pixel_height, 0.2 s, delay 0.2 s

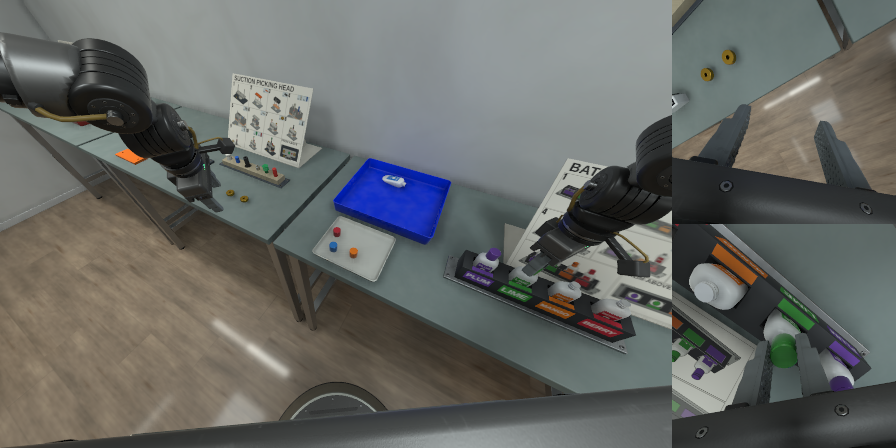R 438 429 262, 0 100 1, -92 1 -40, 23. L -297 362 427, -3 94 34, 27 34 -90, 62. Base. Camera 545, 0 74 67, 100 0 0

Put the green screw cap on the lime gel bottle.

R533267115500586501477 L215194183 B500500500
